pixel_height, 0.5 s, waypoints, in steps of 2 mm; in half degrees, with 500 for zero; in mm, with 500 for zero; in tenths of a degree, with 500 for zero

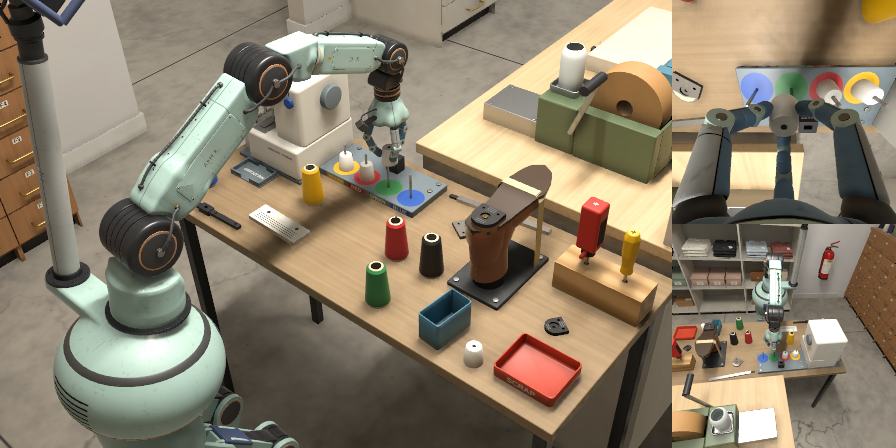R 47 1090 1589, 0 100 -2, -28 2 96, 28, tips 0 -22 146, 20 11 146, -19 10 146. Base. Camera 2025, -5 63 77, 100 7 0

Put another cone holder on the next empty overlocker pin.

R387150465501499500485t500513494i482490490m518490490 B500500500
